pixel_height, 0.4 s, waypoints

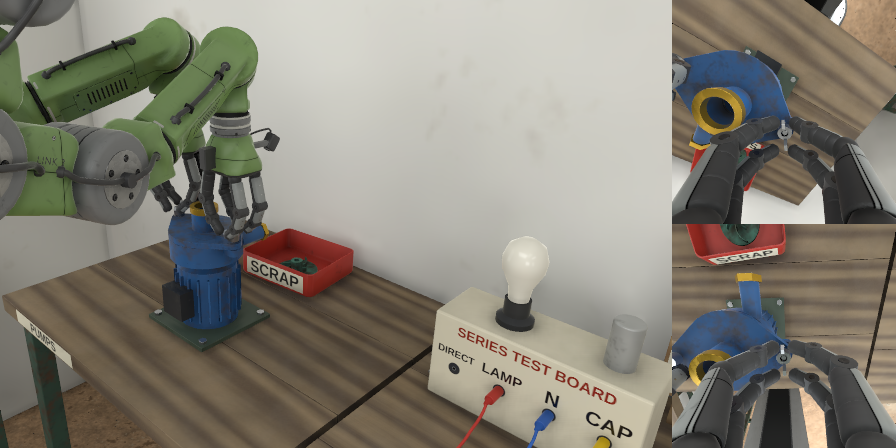R -147 376 867, 0 100 0, 74 0 -67, 9, tips 18 -12 146, 18 12 146, -18 13 146, -18 -12 146. L -254 375 962, 0 100 0, -97 0 23, 9, tips 18 13 147, 18 -13 147, -18 -13 147, -18 13 147. Base. Camera 576, 1 39 92, 100 -4 0

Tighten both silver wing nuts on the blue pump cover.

R233228195500586500491t500512495i500482493m500482492r500518493 L179203196500586499496t500498500i500502500m500502500r500498500 B500500500
